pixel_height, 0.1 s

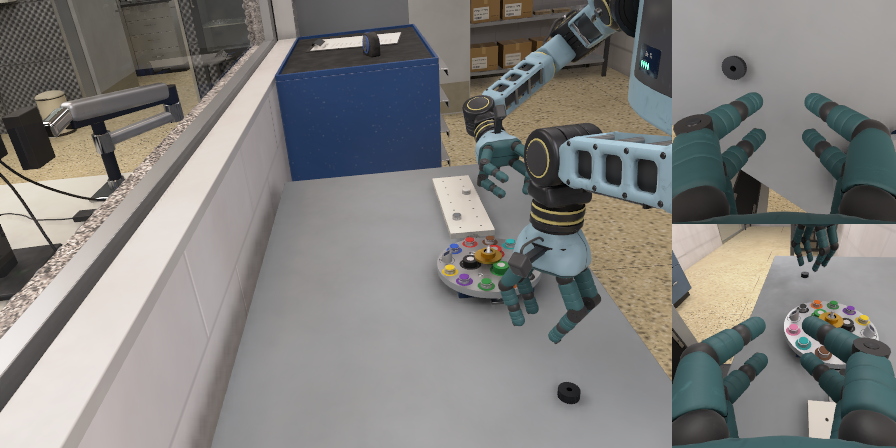R 278 421 900, 6 28 -96, -100 0 -6, 30, tips 19 -23 131, 19 23 131, -19 23 131, -19 -23 131. L 219 460 562, -6 100 -5, -68 0 73, 34, tips 18 25 131, 19 -25 131, -19 -25 131, -19 25 131. Base. Camera 531, -5 46 89, 99 11 0

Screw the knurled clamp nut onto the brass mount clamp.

R524166116499499500499t500500500i500500500m500500500r500500500 L566349051505490494500t500500500i500501500m500500500r500500500 B500500500
